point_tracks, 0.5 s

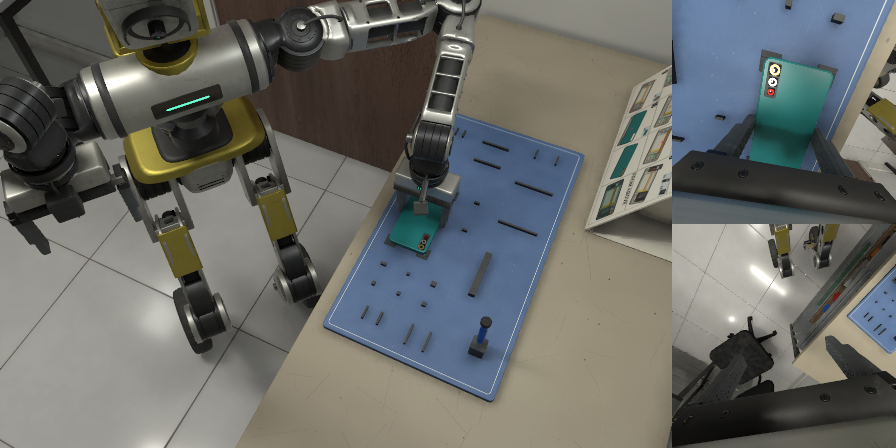R -319 4 825, 4 55 83, 92 -35 19, 110. L 169 -22 1241, 4 55 83, -89 -36 28, 77. Base. Camera 1059, -4 -55 -83
0: (50.2, 168.1, 0.725)
1: (37.9, 244.0, 0.812)
2: (137.4, 208.5, 0.837)
10: (426.8, 173.7, 1.141)
11: (398.9, 203.0, 1.254)
12: (445.2, 220.5, 1.228)
base: (0.000, 0.000, 0.000)

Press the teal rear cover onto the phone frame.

10: (426.9, 172.3, 1.138)
11: (395.5, 200.5, 1.253)
12: (449.0, 220.7, 1.222)
